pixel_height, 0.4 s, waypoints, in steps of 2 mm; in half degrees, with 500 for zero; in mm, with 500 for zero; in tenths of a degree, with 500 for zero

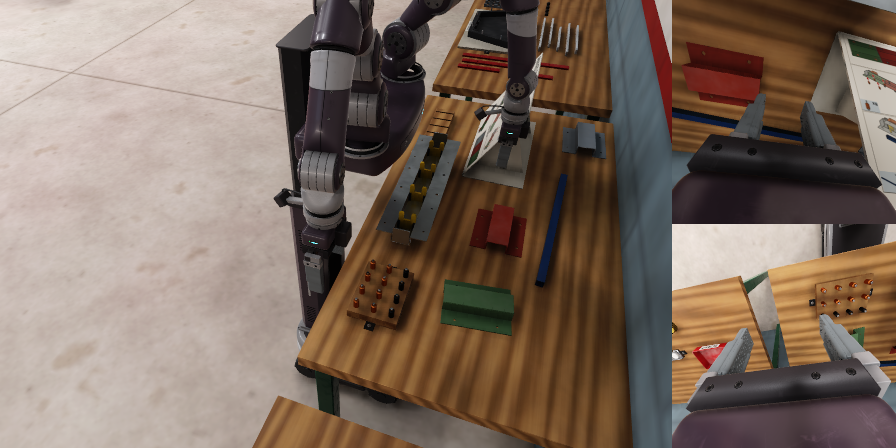R -34 687 623, 0 100 -1, 36 1 93, 94. L 457 811 1143, 0 100 1, 36 -1 93, 50. Base. Camera 1855, -2 68 73, 100 2 0

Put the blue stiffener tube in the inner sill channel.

R326265584501500500500 L528179500499527500500 B500500500
